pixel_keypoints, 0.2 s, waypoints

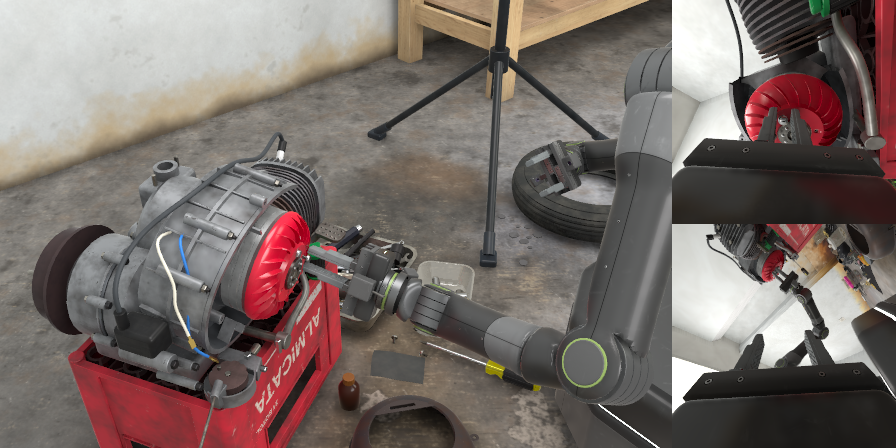R 424 -98 1497, -64 26 -72, 41 91 -4, 58. L -36 58 1157, -90 -36 24, -30 92 25, 19. Camera 1117, -4 -82 -58

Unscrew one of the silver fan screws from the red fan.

R724412500 L545592499476559502479540496
